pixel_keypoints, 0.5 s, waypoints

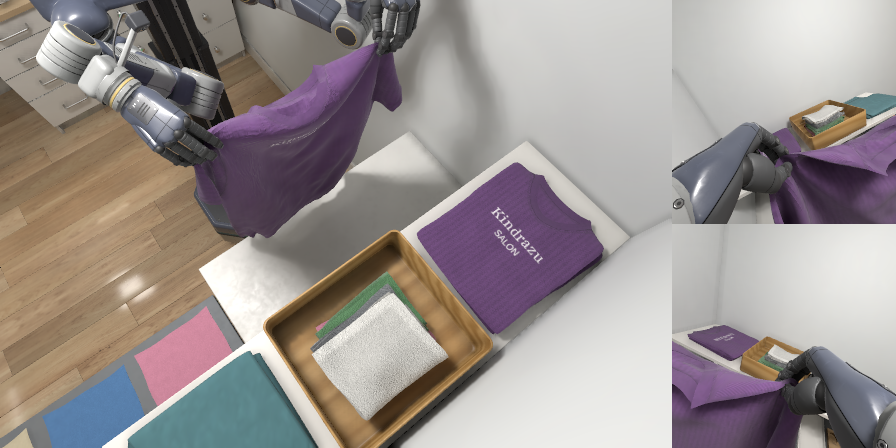R -219 -140 713, 49 32 81, 61 54 -58, 0, tips 13 56 117, 23 58 126, 3 60 127, -13 51 122, -28 52 109. L 85 -345 793, -15 75 64, -48 -62 62, 0, tips 17 -47 121, 21 -59 126, 4 -55 124, -12 -52 122, -28 -54 110. Base. Camera 1286, 0 -37 -93

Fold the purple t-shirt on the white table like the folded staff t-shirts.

R311310498368365498373373498t506519487i496476489m501486493r500500500l500500500 L554129499537222498542228498t501486493i499516494m500504498r500499500 B499500500
